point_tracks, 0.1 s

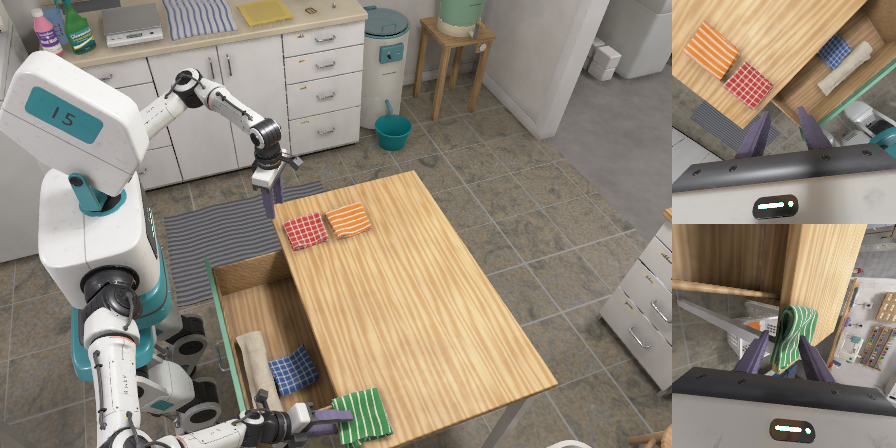R 9 489 1260, 77 19 61, 55 -68 -48, 56. L -173 -49 1441, 0 66 75, -30 71 -63, 51. Base. Camera 2077, 1 -66 -75
0: (299.3, 424.3, 1.186)
1: (330.4, 429.1, 1.278)
2: (347.4, 413.9, 1.241)
10: (269.9, 174.4, 1.352)
11: (269.0, 214.5, 1.419)
12: (278.4, 197.1, 1.464)
base: (0.000, 0.000, 0.000)

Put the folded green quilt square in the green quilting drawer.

0: (301.3, 424.0, 1.188)
1: (332.3, 428.8, 1.280)
2: (349.2, 413.6, 1.243)
